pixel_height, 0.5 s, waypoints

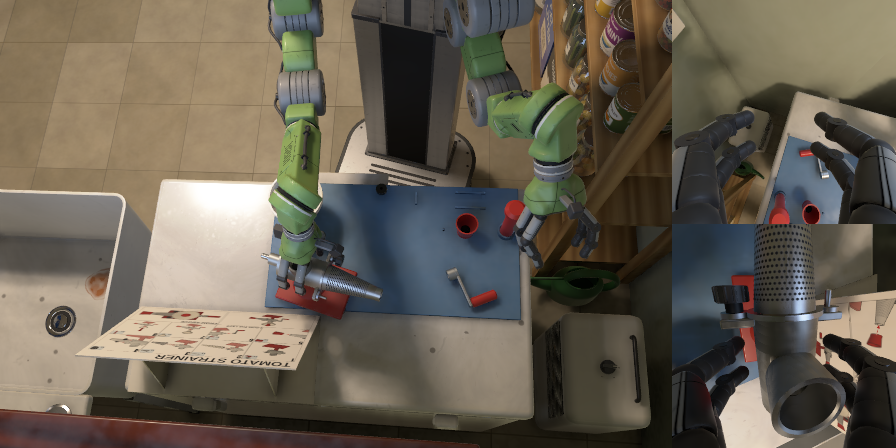R -200 1288 372, -9 97 -22, -34 -24 -91, 82, tips 18 -49 147, 18 49 147, -18 49 146, -18 -49 146. L 272 1085 331, 13 77 -63, -98 0 -20, 62, tips 19 39 146, 18 -39 146, -18 -39 146, -18 39 146. Base. Camera 1424, -9 94 34, 99 10 0

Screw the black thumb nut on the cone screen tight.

R302268130500500500501t500500500i500500500m500500500r500500500 L556249339500500500499t500500500i500500500m500500500r500501500 B500500500
